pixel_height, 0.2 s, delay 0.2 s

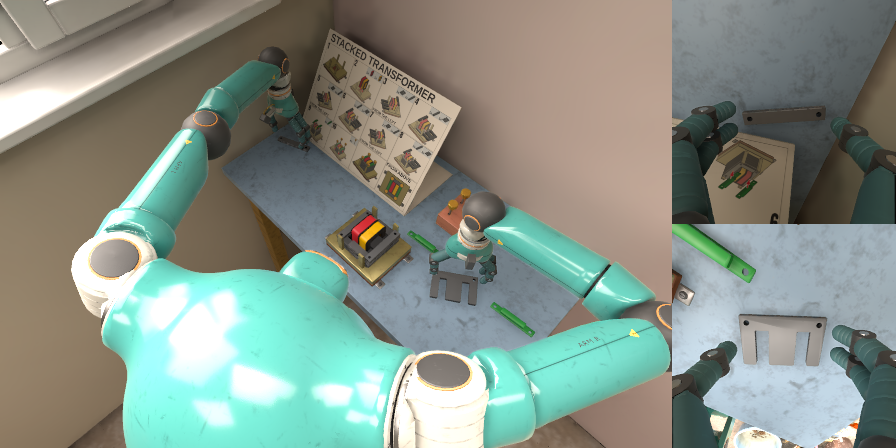R 224 863 417, 0 100 -1, 99 0 -14, 90, tips 0 -54 146, 12 53 147, -12 53 147. L -182 864 858, 1 100 -1, -81 1 59, 90, tips 0 54 146, 12 -53 147, -12 -53 147. Base. Camera 916, -5 84 54, 100 6 0

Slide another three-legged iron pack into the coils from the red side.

R458272047500500500501t500500500i500500500m500500500 L288134052500500500501t500500500i500500500m500500500 B500500500
